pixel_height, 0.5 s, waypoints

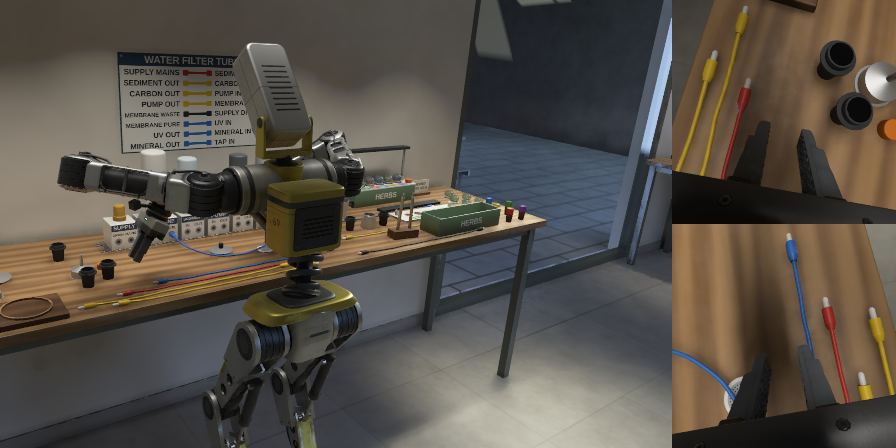R -120 639 1839, 40 86 31, 61 0 -79, 27. L -518 638 1541, -40 87 -30, -61 0 80, 27. Base. Camera 727, 2 31 95, 100 -7 0

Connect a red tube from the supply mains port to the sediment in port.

R286230089500500500500 L135254091500500500500 B443500493
